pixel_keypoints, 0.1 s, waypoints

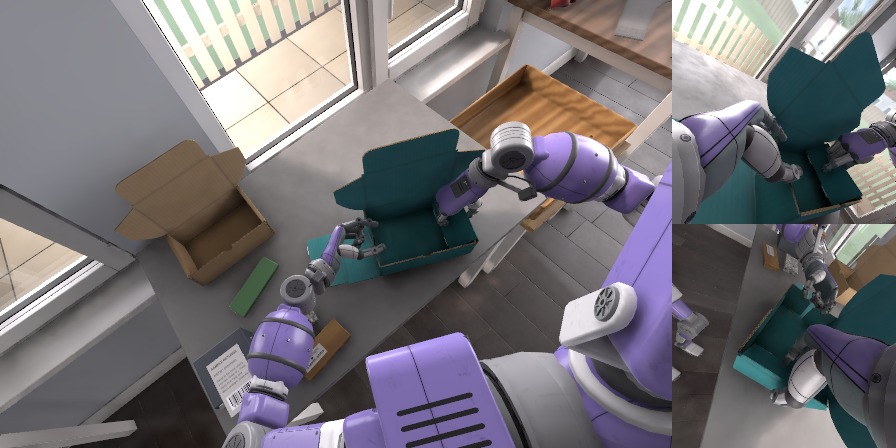R 282 -14 790, 32 39 87, -92 33 19, 26, tips 15 19 124, 15 76 125, 7 44 68, -10 40 62. L 91 28 784, 98 -13 18, 20 86 -47, 29, tips 20 -16 125, 17 -77 126, 6 -44 73, -10 -40 65. Base. Camera 795, -14 -44 -89

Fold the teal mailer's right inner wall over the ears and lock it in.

R607462516628485502607497513t500500501i500503500m500500505r500500502 L488530507541535505535503510t495503500i497496500m500500498r500500500 B500500500
